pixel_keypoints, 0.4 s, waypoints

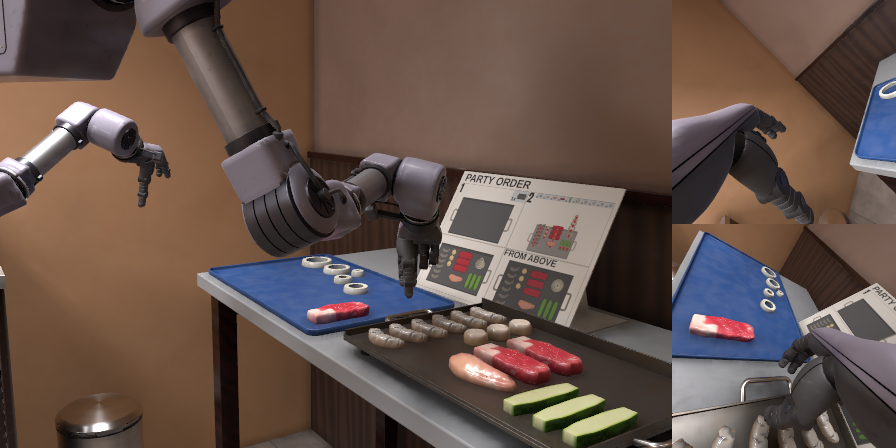R 131 110 1190, 0 99 17, 8 -17 98, 56, tips 15 12 124, 24 82 125, 5 83 125, -11 40 66, -27 37 59. L -407 -83 1463, -8 78 62, -18 60 -78, 96, tips 15 12 123, 26 -105 124, 5 -106 125, -16 -106 122, -40 -102 103. Base. Camera 1261, 0 -98 -17

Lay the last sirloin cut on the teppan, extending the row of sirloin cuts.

R518492575527591577509576572t500500500i500500500m500499500r500500500l500500500 L312374500307465500327422500 B500500500
